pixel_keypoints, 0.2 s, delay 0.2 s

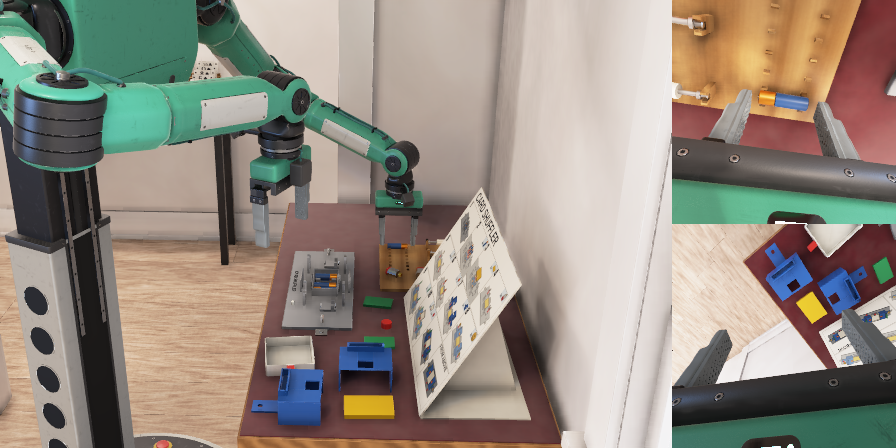R -85 1 1341, -1 91 41, 46 -36 81, 110. L 149 38 2044, -1 91 42, -100 -2 3, 62. Base. Camera 902, 0 -91 -41

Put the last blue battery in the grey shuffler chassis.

R445393500424523500466479500 L562455501551523500568523501 B500500500
